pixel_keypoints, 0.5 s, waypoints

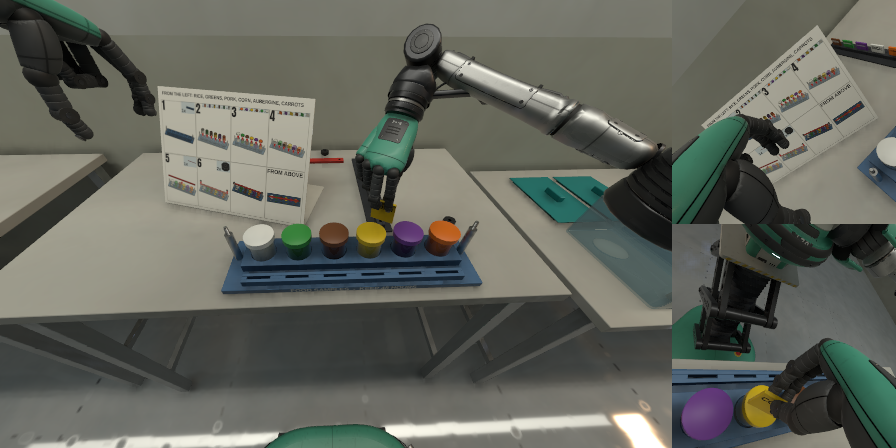R 88 -40 400, -1 71 70, -51 60 -61, 0, tips 15 39 124, 25 53 126, 6 54 125, -10 41 58, -21 40 53. L -287 -141 291, -1 72 69, -23 67 -70, 70, tips 14 -4 124, 23 -89 125, 6 -89 125, -10 -40 66, -21 -39 60. Base. Head -2 34. Camera 412, 1 -72 -70

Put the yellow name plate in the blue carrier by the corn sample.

R554446454541526465543538459t502518493i497491496m500491496r499501499l500501498 L195139498242359494310321505t500501500i500500500m500500500r500500499l500500500 B500500500 E501499
